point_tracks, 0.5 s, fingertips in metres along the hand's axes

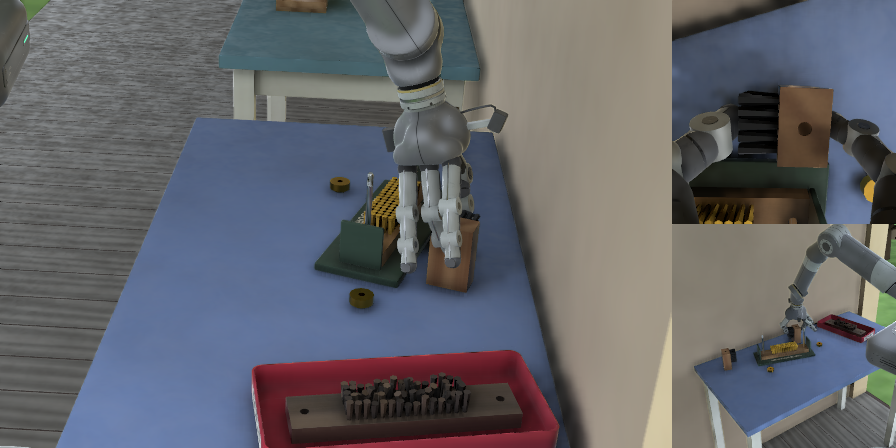R 160 5 1422, 26 91 31, -36 39 -84, 59, tips 0 -43 176, 30 115 164, 0 39 178, -30 113 167. Camera 729, 4 -89 -46
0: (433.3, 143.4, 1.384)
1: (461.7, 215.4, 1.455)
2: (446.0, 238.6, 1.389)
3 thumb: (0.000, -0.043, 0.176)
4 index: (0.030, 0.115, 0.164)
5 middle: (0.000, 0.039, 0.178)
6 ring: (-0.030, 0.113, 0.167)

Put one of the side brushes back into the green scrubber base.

0: (426.9, 89.4, 1.355)
1: (454.7, 167.4, 1.420)
2: (441.4, 184.7, 1.366)
3 thumb: (0.000, -0.022, 0.171)
4 index: (0.030, 0.100, 0.174)
5 middle: (0.000, 0.008, 0.169)
6 ring: (-0.030, 0.103, 0.173)
